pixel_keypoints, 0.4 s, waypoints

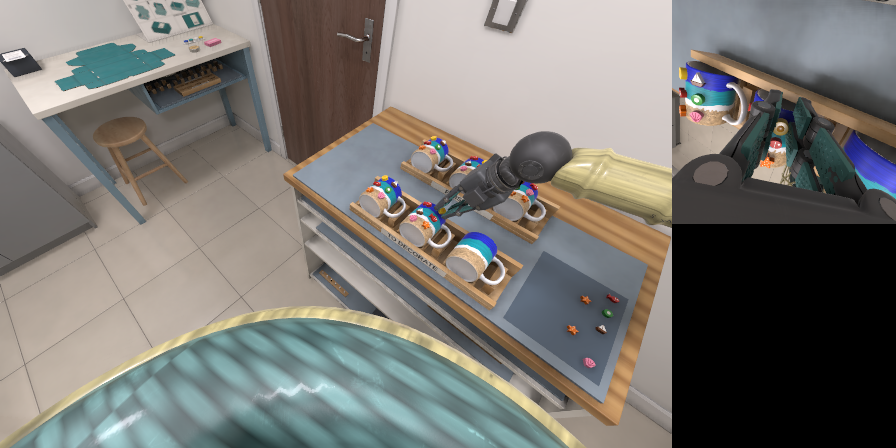R 279 -45 681, -30 30 91, 65 76 -3, 16. Base. Camera 1438, 0 -61 -80

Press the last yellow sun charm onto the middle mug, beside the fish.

R647442509607467508612477508 B500500500
